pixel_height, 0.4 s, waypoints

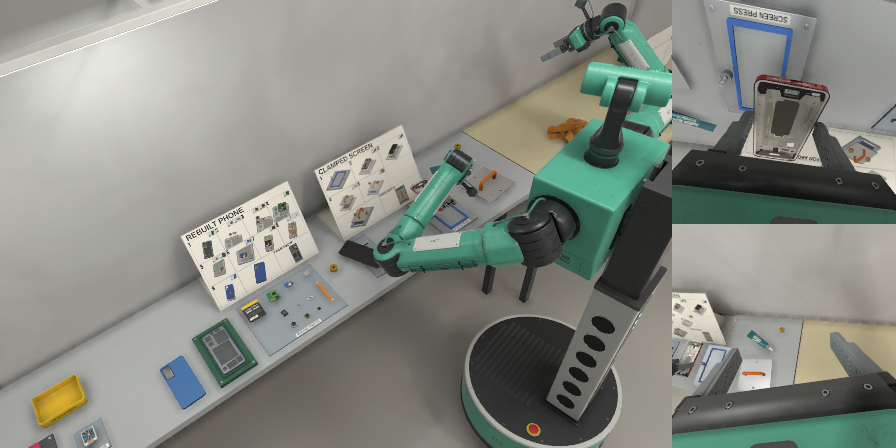R 649 882 1629, -63 65 43, 59 5 80, 110. L 241 1223 1318, -21 93 31, -83 0 -56, 75. Base. Camera 1357, -7 71 70, 100 9 0

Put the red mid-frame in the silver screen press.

R551050475500500500500 L437194133500500500496 B489455500
